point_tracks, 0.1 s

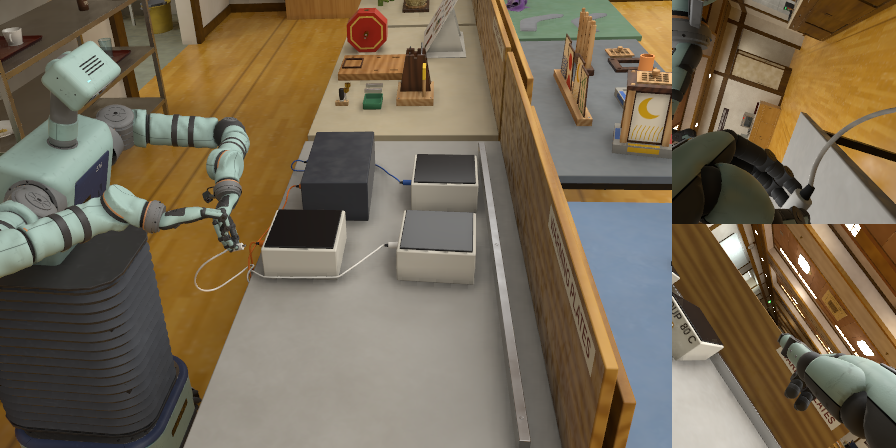R -244 37 1351, 61 73 31, 79 -56 -24, 0, tips 54 81 67, 19 67 88, 4 70 93. L -232 48 1524, 38 92 11, 24 -22 94, 10, tips 12 -29 104, 19 -52 105, 5 -51 105. Base. Camera 934, -6 -86 -51
0: (173.8, 197.4, 1.314)
1: (210.7, 244.1, 1.354)
2: (218.1, 238.6, 1.349)
3: (0.054, 0.081, 0.067)
4: (0.019, 0.067, 0.088)
5: (0.004, 0.070, 0.093)
10: (212.2, 195.6, 1.510)
11: (235.9, 242.4, 1.538)
12: (230.8, 245.7, 1.510)
13: (0.012, -0.029, 0.104)
14: (0.019, -0.052, 0.105)
15: (0.005, -0.051, 0.105)
base: (0.000, 0.000, 0.000)

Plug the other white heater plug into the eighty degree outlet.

0: (174.9, 198.1, 1.313)
1: (211.7, 244.8, 1.353)
2: (219.1, 239.3, 1.349)
10: (213.1, 195.9, 1.511)
11: (235.9, 243.4, 1.534)
12: (232.5, 245.5, 1.515)
13: (0.014, -0.052, 0.094)
14: (0.018, -0.039, 0.101)
15: (0.004, -0.040, 0.099)
base: (0.005, 0.017, 0.000)
